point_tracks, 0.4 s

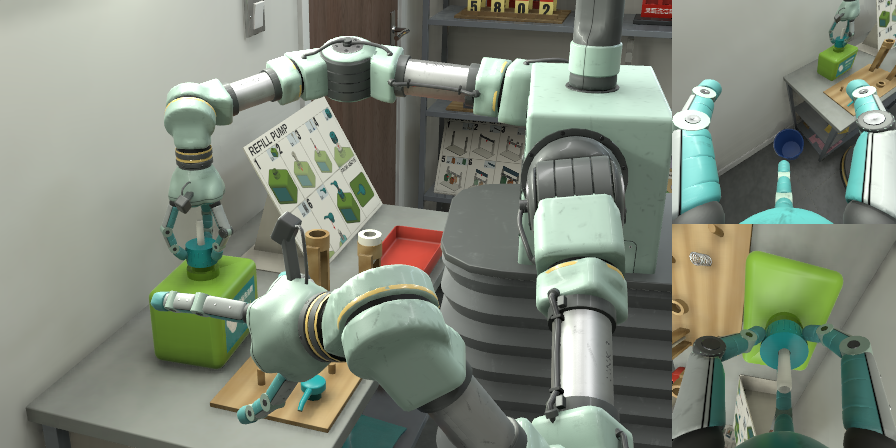R -228 40 1504, 1 92 40, -82 -22 53, 50, tips 0 -32 147, 29 16 147, -29 16 147. L -98 106 874, -60 12 79, 60 -58 54, 142, tips 0 82 147, 71 -41 147, -71 -41 147. Base. Camera 813, -1 -92 -40
0: (195.2, 180.1, 1.456)
1: (215.8, 251.4, 1.485)
2: (185.6, 241.7, 1.523)
3: (0.000, -0.032, 0.147)
4: (0.029, 0.016, 0.147)
5: (-0.029, 0.016, 0.147)
10: (304.3, 326.9, 0.778)
11: (287.1, 279.4, 0.918)
12: (177.4, 386.7, 0.830)
13: (0.000, 0.082, 0.147)
14: (0.071, -0.041, 0.147)
15: (-0.071, -0.041, 0.147)
base: (0.000, 0.000, 0.000)

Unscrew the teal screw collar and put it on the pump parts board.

0: (195.1, 180.1, 1.457)
1: (201.5, 257.0, 1.467)
2: (199.8, 236.1, 1.544)
3: (0.000, -0.041, 0.147)
4: (0.036, 0.020, 0.147)
5: (-0.036, 0.021, 0.147)
10: (304.6, 326.7, 0.778)
11: (287.3, 279.4, 0.918)
12: (177.6, 386.6, 0.830)
